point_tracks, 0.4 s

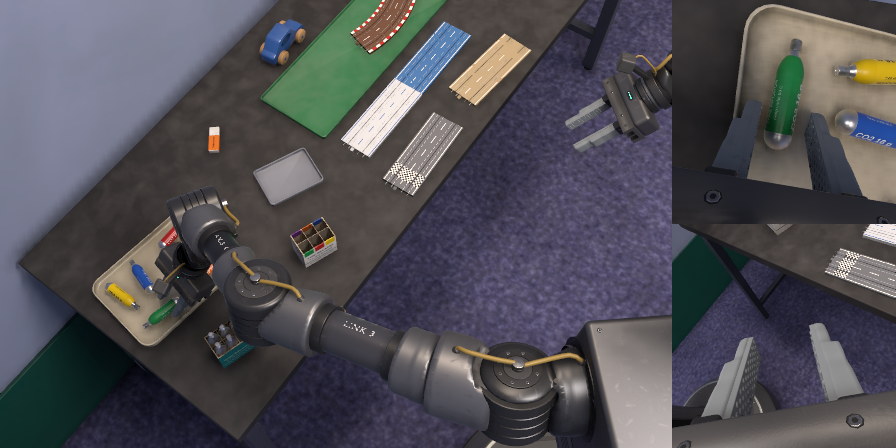R 417 -155 1308, -73 44 53, -13 -85 52, 40. L -319 151 1468, -42 61 67, -66 -71 25, 35. Camera 1393, -6 -45 -89
0: (642.8, 96.5, 1.245)
1: (582.3, 146.7, 1.293)
2: (572.0, 119.6, 1.324)
10: (187.8, 265.0, 1.388)
11: (161.5, 290.4, 1.475)
12: (178.6, 311.4, 1.462)

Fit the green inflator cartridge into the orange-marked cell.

0: (642.8, 96.5, 1.245)
1: (582.4, 146.8, 1.293)
2: (572.0, 119.6, 1.324)
10: (188.0, 267.3, 1.395)
11: (161.8, 292.3, 1.482)
12: (178.8, 313.2, 1.469)
